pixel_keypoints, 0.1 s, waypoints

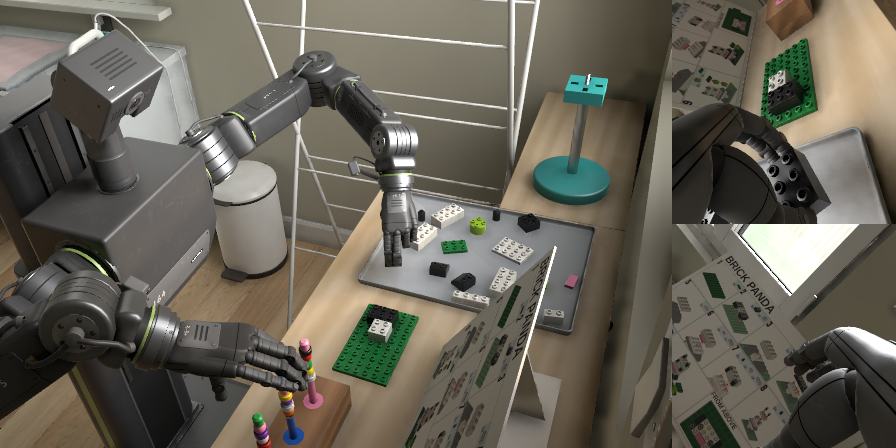R -83 172 718, 41 71 57, 91 -34 -23, 81, tips 13 -10 103, 18 89 104, 3 90 105, -11 90 102, -24 88 86. L 105 50 1228, 8 79 61, 2 -62 79, 42, tips 12 -12 104, 20 -67 105, 5 -67 105, -8 -34 52, -17 -33 47. Base. Camera 854, -8 -79 -61

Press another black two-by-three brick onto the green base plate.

R367627500384750500464713499 L553459499554524494556548504t501479496i499512498m499511497r500500497l500500498 B501500500
